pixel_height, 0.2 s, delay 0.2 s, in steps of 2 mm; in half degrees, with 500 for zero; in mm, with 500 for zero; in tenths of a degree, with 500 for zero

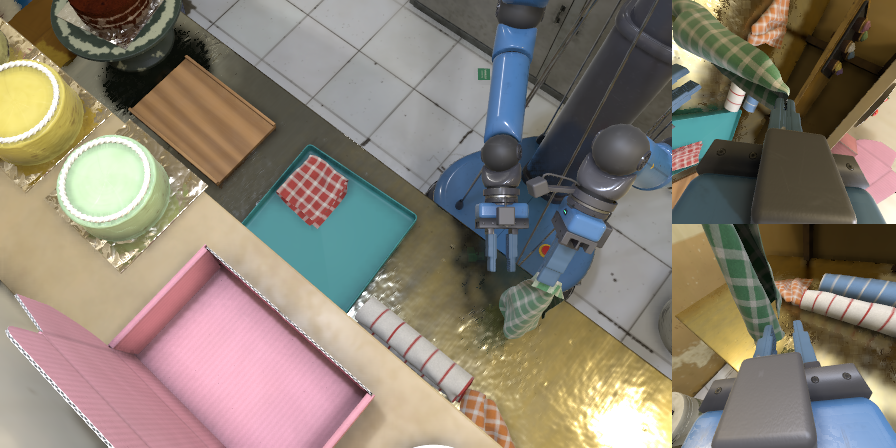R 267 1109 291, -3 30 -96, -100 -1 2, 27. L 292 913 222, -36 64 -68, -15 -76 -63, 3. Base. Camera 2078, -5 94 33, 100 5 0

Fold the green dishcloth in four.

R503279483498504500500 L547274583500500500501 B500500500
